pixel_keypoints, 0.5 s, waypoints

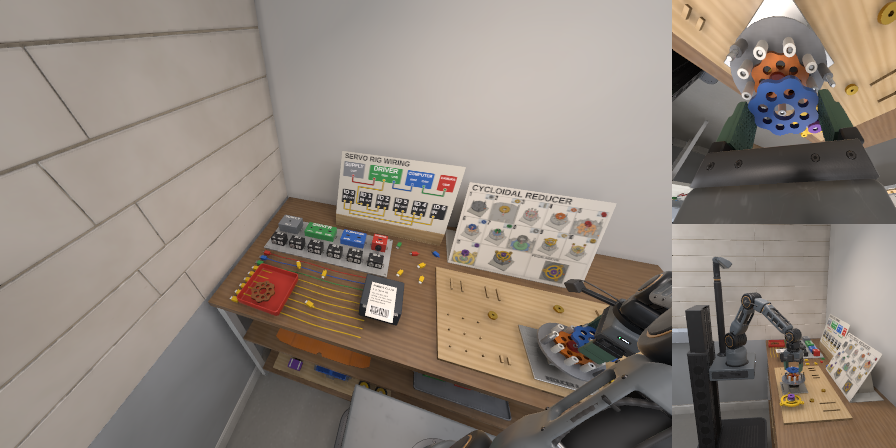R 597 267 530, 2 74 68, 76 -45 47, 75. Base. Head 18 42. Camera 697, 0 -74 -67

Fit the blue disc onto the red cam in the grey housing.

R791574567753643543743598565 B500500500
